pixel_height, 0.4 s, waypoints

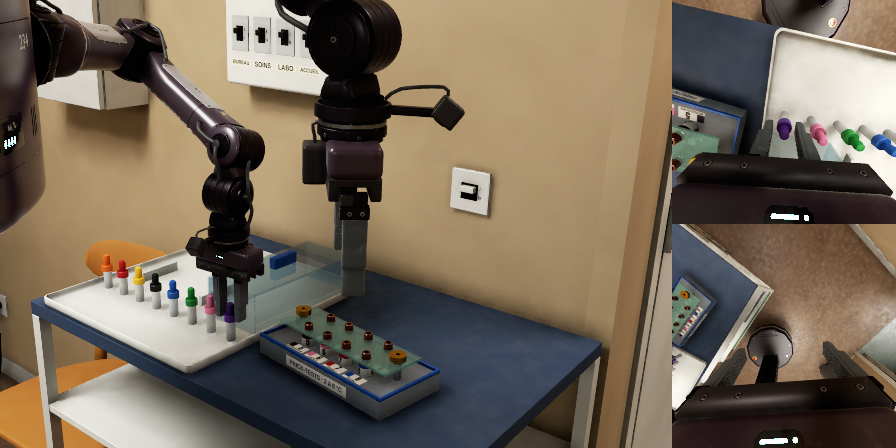R 17 265 700, 0 100 0, 5 0 -100, 110. L -169 560 1215, 0 100 0, -83 0 55, 31. Base. Camera 620, 1 31 95, 100 -2 0

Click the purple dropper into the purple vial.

R346257355500500500500 L229312056500500500500 B500500500
